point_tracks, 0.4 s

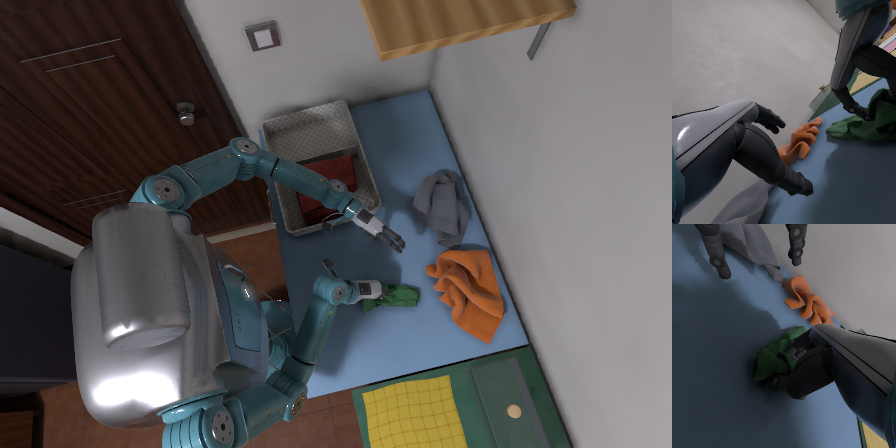R 96 213 1224, 4 37 93, 99 -12 0, 15, tips 16 37 122, 21 63 124, 4 72 124. L 155 61 1212, 58 62 54, -57 -17 81, 90, tips 15 6 124, 21 -99 126, 4 -99 125. Base. Camera 2044, -7 -37 -93
0: (368.0, 284.2, 1.113)
1: (360.9, 293.8, 1.224)
2: (372.4, 292.5, 1.224)
3: (0.016, 0.037, 0.122)
4: (0.021, 0.063, 0.124)
5: (0.004, 0.072, 0.124)
10: (365.3, 218.5, 1.148)
11: (374.9, 239.6, 1.257)
12: (399.5, 247.3, 1.168)
13: (0.015, 0.006, 0.124)
14: (0.021, -0.099, 0.126)
15: (0.004, -0.099, 0.125)
base: (0.000, 0.000, 0.000)

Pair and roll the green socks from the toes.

0: (375.2, 283.4, 1.109)
1: (363.5, 293.2, 1.218)
2: (370.0, 292.7, 1.221)
3: (0.017, 0.047, 0.120)
4: (0.021, 0.056, 0.122)
5: (0.004, 0.065, 0.123)
10: (365.4, 218.4, 1.148)
11: (374.9, 239.5, 1.257)
12: (399.5, 247.2, 1.168)
14: (0.021, -0.100, 0.125)
